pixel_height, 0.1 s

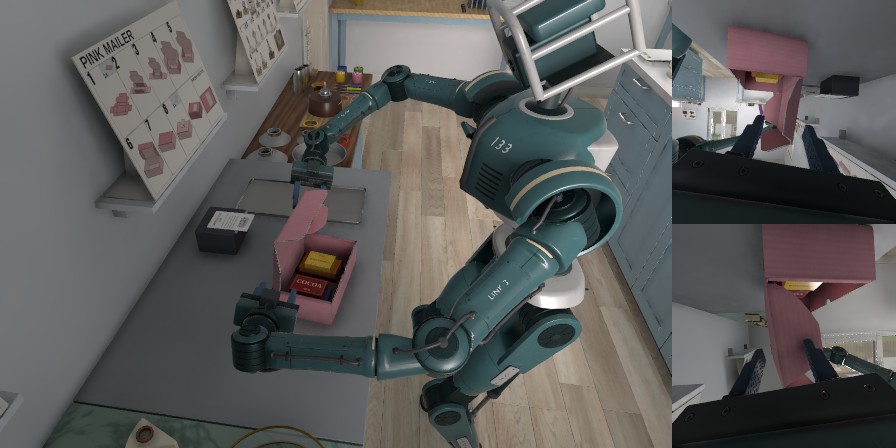R -71 701 962, -9 36 -93, 99 16 -4, 54. L -118 698 655, 8 36 93, -98 -16 15, 54. Base. Camera 869, 0 62 78, 100 0 0

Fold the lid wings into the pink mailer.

R306203169500507500499 L262284173497502503500 B500500500
